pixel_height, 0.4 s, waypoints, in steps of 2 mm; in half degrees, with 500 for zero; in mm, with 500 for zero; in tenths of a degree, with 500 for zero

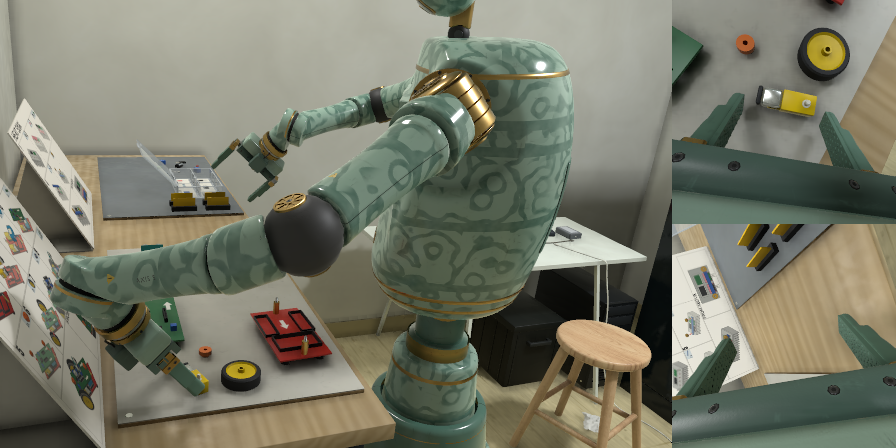R -213 427 1481, -67 72 18, 74 66 10, 110. L -185 524 789, 45 80 39, 65 0 -76, 82. Base. Camera 1410, 3 33 94, 100 -9 0

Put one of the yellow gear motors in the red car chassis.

R234179492500501500500 L183374438499500500500 B500500500
